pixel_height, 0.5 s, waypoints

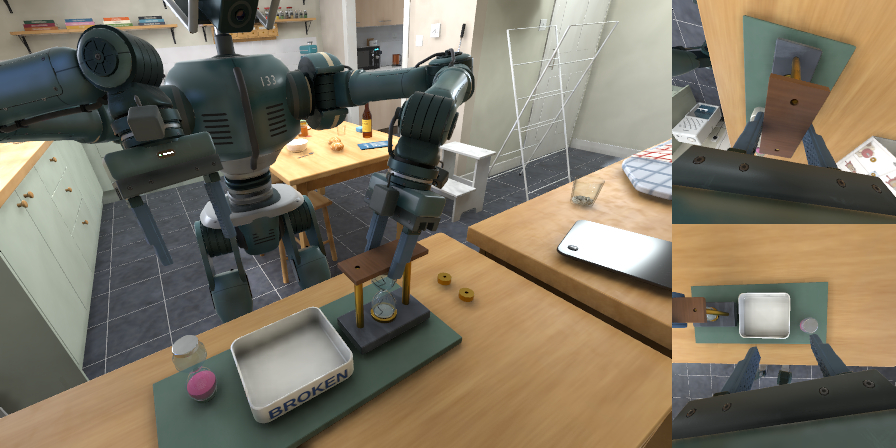R -186 205 342, 21 95 -23, -74 0 -67, 70. L 52 296 405, -30 94 -17, 50 0 -87, 51. Base. Camera 437, -3 49 87, 100 7 0

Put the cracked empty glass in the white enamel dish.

R204239232500497500500 L407223184500500500495 B500500500
